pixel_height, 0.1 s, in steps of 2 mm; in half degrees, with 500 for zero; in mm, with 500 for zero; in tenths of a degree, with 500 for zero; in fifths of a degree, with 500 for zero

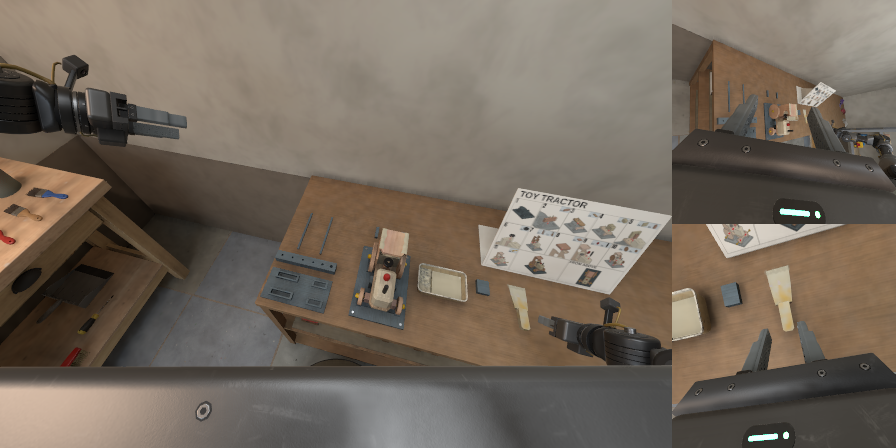R 600 715 168, 13 87 47, 97 0 -25, 38. L -317 289 434, 75 50 44, 66 -61 -43, 70. Base. Head 0 55. Camera 1623, 0 82 57, 100 0 0

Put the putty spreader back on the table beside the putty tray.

done
